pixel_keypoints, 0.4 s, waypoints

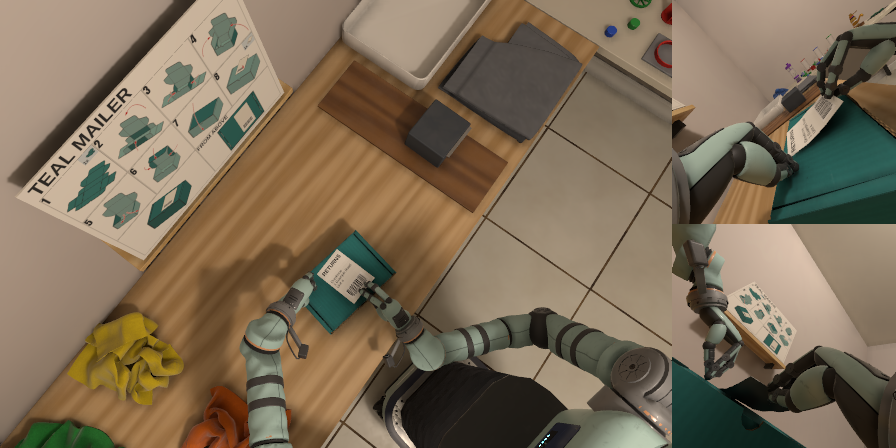R 67 149 1082, -68 -55 48, -14 -55 -83, 0, tips 14 34 105, 22 39 105, 4 45 105. L -54 144 1103, 23 -4 97, -40 91 13, 0, tips 11 -40 102, 18 -38 104, 3 -41 104. Base. Camera 1197, 0 -22 -98

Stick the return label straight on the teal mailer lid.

R566643488528596495526589490t502517493i494490495m500496498 L459606507474598506477587506t501498499i500500500m500501501 B500500500
